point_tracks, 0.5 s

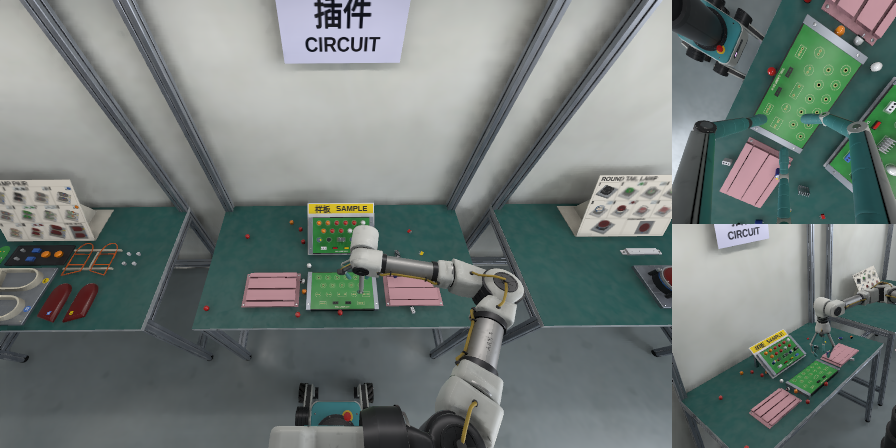R 85 220 1042, 0 58 81, -1 -81 58, 59, tips 0 -36 200, 31 18 200, -31 18 200. Base. Camera 1882, 0 -58 -81
0: (359.7, 266.4, 0.945)
1: (358.1, 290.7, 1.019)
2: (356.8, 271.2, 1.065)
3: (0.000, -0.036, 0.200)
4: (0.031, 0.018, 0.200)
5: (-0.031, 0.018, 0.200)
base: (0.000, 0.000, 0.000)

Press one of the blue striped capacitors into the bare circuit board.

0: (376.2, 266.1, 0.942)
1: (370.9, 285.0, 1.030)
2: (370.8, 271.2, 1.059)
3: (0.000, -0.024, 0.200)
4: (0.021, 0.012, 0.200)
5: (-0.021, 0.012, 0.200)
